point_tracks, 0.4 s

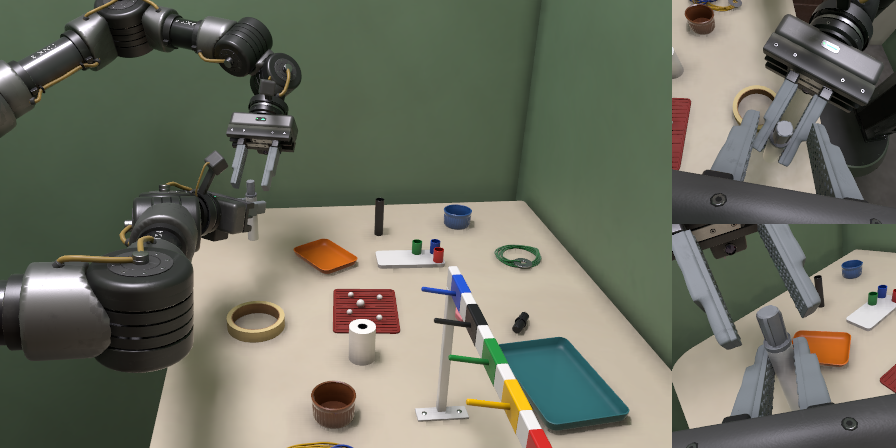R -141 -31 1126, 49 -11 87, 86 22 -46, 17. L -141 -71 1109, -16 90 -40, -98 -9 18, 42. Base. Camera 619, 1 -90 -43
0: (205.0, 211.3, 1.022)
1: (243.0, 202.4, 1.134)
2: (260.7, 207.1, 1.117)
10: (264.7, 119.4, 1.156)
11: (232.6, 178.6, 1.115)
12: (268.0, 181.6, 1.103)
base: (0.000, 0.000, 0.000)

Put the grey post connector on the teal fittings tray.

0: (205.0, 211.3, 1.022)
1: (247.0, 203.5, 1.130)
2: (256.5, 206.0, 1.121)
10: (264.2, 122.0, 1.154)
11: (243.5, 182.4, 1.109)
12: (256.0, 183.4, 1.105)
